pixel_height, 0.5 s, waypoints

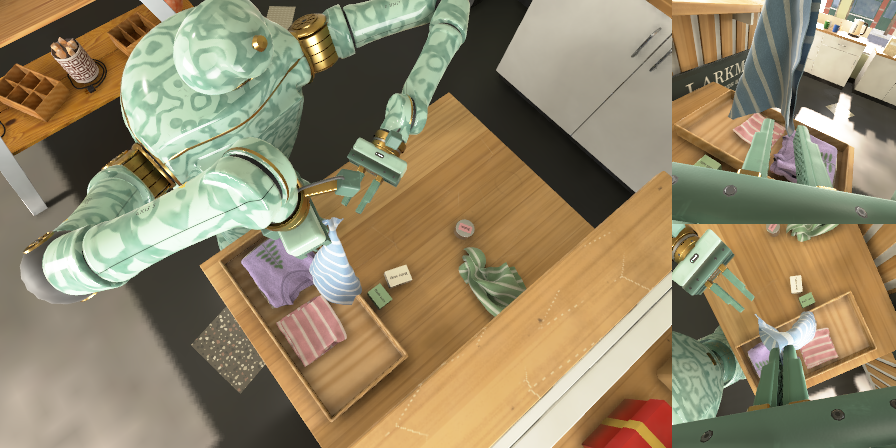R -30 559 201, 28 95 12, 42 -1 -91, 2. L 30 735 313, -51 31 -81, -85 0 53, 22. Base. Camera 1011, -1 94 34, 100 1 0

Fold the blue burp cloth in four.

R317226452500500500499 L343218266501499499497 B500500500
